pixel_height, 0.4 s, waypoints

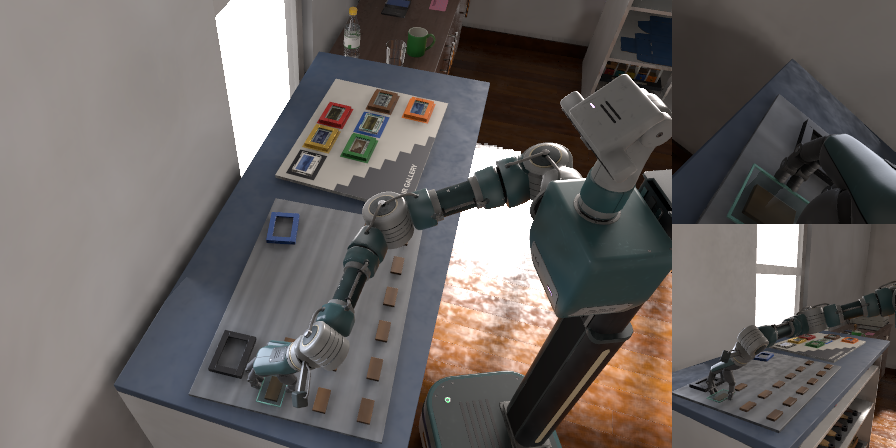R -120 1117 525, -2 100 1, -97 -2 24, 49, tips 15 14 124, 24 78 125, 7 78 125, -9 40 59, -21 39 53. Base. Camera 1144, 1 75 66, 100 -1 0

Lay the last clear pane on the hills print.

R274360065500499500486t501515498i499492499m500492499r499502498l500501499 B500500500
